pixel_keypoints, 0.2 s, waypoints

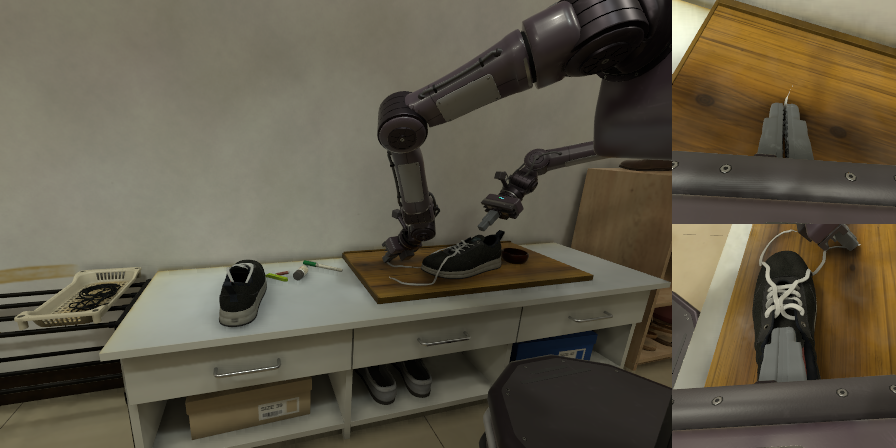R 465 8 1011, -71 69 -16, -43 -24 87, 0. L 171 114 1059, -35 51 78, 88 -10 46, 2. Base. Camera 808, 2 -97 -25

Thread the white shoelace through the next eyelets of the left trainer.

R668464500648504496641500504 L569519497555544499546547495 B500500500
